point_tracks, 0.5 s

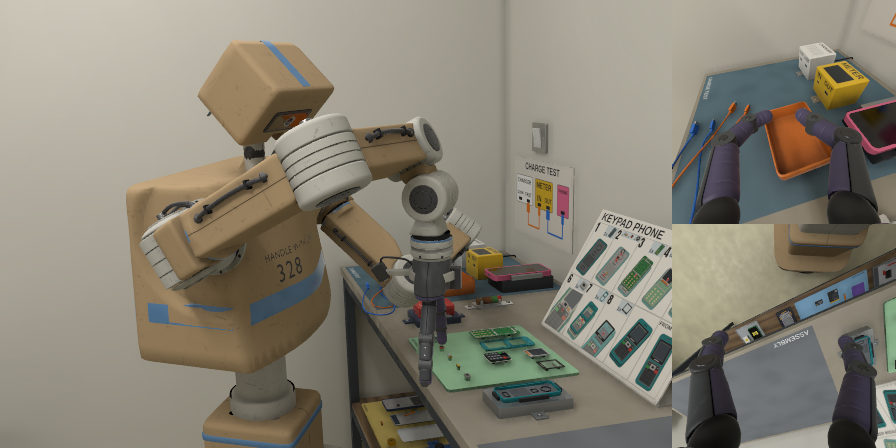R 144 190 972, 5 98 21, 30 -21 93, 126, tips 0 -74 146, 0 74 147. L 297 72 1815, 6 21 98, 100 -1 -6, 26, tips 0 22 146, 0 -21 147. Base. Camera 581, -5 -98 -21
0: (431.4, 274.2, 0.948)
1: (424.6, 374.4, 0.904)
2: (440.9, 334.7, 1.040)
3: (0.000, -0.074, 0.146)
4: (0.000, 0.074, 0.147)
10: (448.5, 241.2, 1.698)
11: (452.4, 249.2, 1.814)
12: (435.3, 249.4, 1.816)
13: (0.000, 0.022, 0.146)
14: (0.000, -0.021, 0.147)
base: (0.000, 0.000, 0.000)

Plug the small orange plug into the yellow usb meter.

0: (431.4, 274.1, 0.948)
1: (424.6, 374.2, 0.905)
2: (440.8, 334.7, 1.041)
10: (448.2, 249.3, 1.722)
11: (441.9, 263.0, 1.837)
12: (426.2, 264.9, 1.826)
